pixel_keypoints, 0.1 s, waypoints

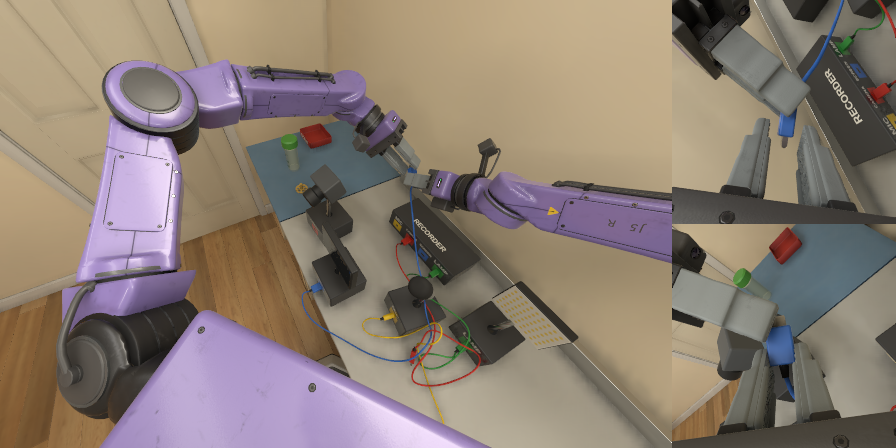R 185 -102 545, -45 -30 84, 85 14 51, 20. L 173 -140 551, 72 61 32, -53 20 82, 26. Base. Camera 710, 0 -58 -81

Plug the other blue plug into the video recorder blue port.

R624461525576443529581446511 L531345492558409494573396493 B500500500
